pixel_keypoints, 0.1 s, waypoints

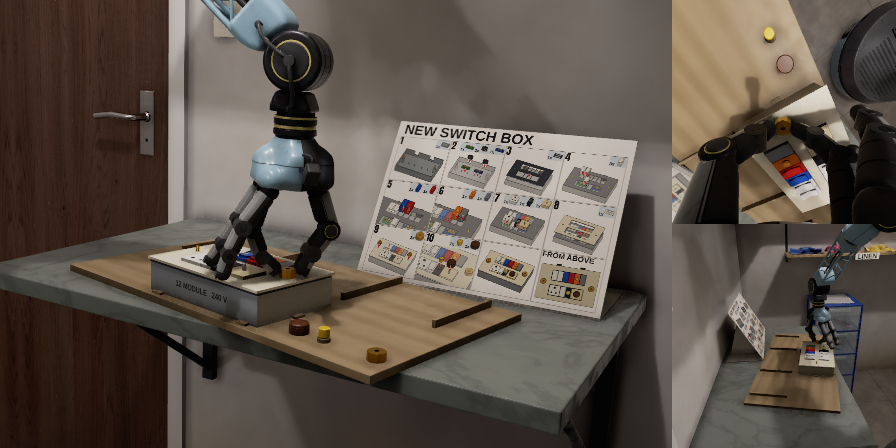R -69 52 1141, -7 98 20, -96 -1 -27, 17, tips 0 -22 176, 30 95 177, 0 18 178, -30 103 174. Camera 374, 4 -98 -20

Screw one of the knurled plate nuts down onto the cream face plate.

R455426499459551498442551501t500499500i500500500m500501500r500499500
